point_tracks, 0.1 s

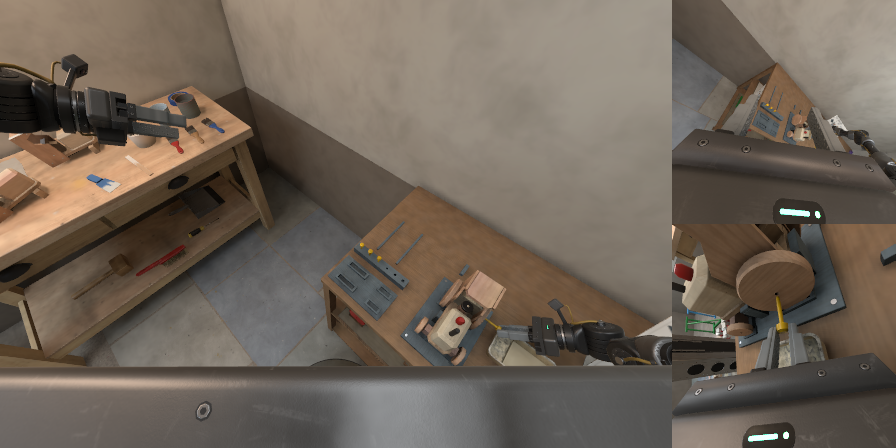R 491 316 726, -76 16 63, 59 -23 77, 14. L -317 -190 485, 75 -7 66, 66 0 -75, 70. Base. Head 0 55. Camera 1622, 0 -57 -82
0: (555.4, 335.4, 0.650)
1: (501.1, 333.6, 0.713)
2: (501.9, 326.9, 0.739)
10: (88.2, 112.7, 0.406)
11: (178.2, 119.0, 0.451)
12: (170.5, 132.6, 0.518)
base: (0.000, 0.000, 0.000)
head: (-0.002, 0.959)

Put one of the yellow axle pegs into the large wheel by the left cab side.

0: (553.0, 333.7, 0.652)
1: (499.2, 331.3, 0.718)
2: (500.0, 326.2, 0.739)
10: (88.2, 112.7, 0.406)
11: (178.2, 119.0, 0.451)
12: (170.5, 132.5, 0.519)
